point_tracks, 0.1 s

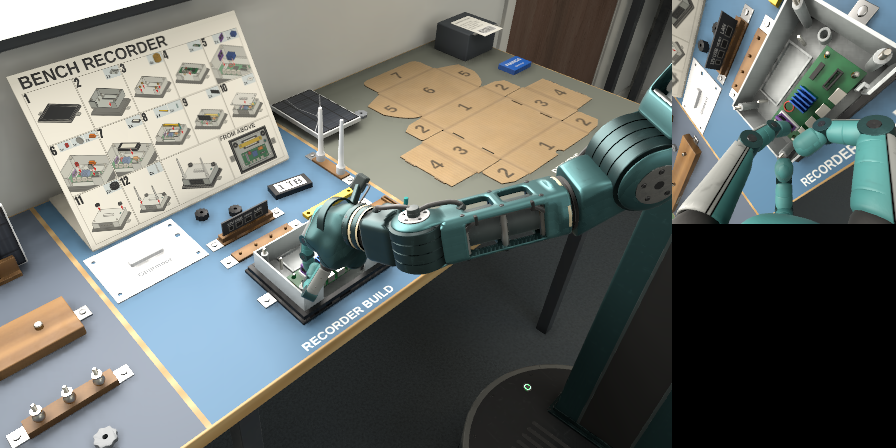R -37 63 894, -39 42 82, 62 77 -10, 10, tips 0 1 152, 17 10 112, -17 10 113. Base. Camera 1486, 1 -76 -65
0: (342.6, 232.0, 0.796)
1: (304.4, 256.7, 0.896)
2: (316.7, 272.3, 0.893)
3: (0.000, 0.001, 0.152)
4: (0.017, 0.010, 0.112)
5: (-0.017, 0.010, 0.113)
base: (0.000, 0.000, 0.000)

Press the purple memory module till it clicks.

0: (342.4, 237.3, 0.807)
1: (306.0, 262.0, 0.907)
2: (318.6, 277.6, 0.904)
3: (0.000, -0.001, 0.153)
5: (-0.018, 0.010, 0.113)
